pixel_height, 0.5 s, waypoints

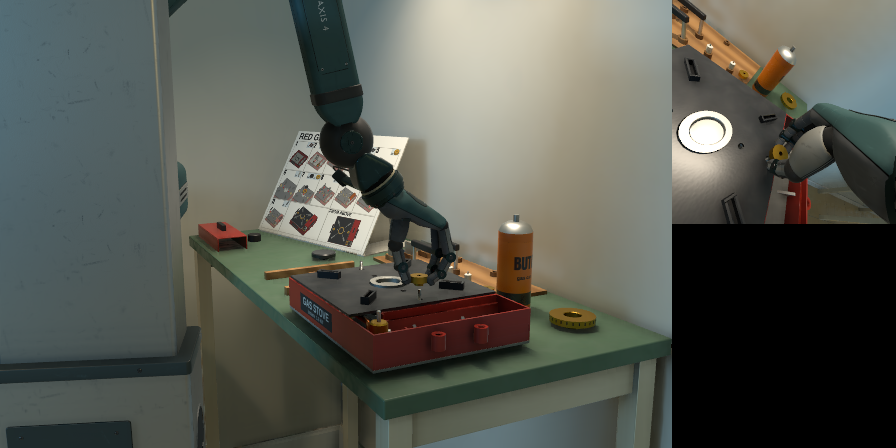R 123 280 1019, 0 100 0, 98 0 19, 20, tips 15 27 124, 22 62 126, 4 62 125. Base. Camera 383, 0 19 98, 100 1 0

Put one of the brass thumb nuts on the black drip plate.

R419286085500500500485t503514497i499490497m500496498 B500500500
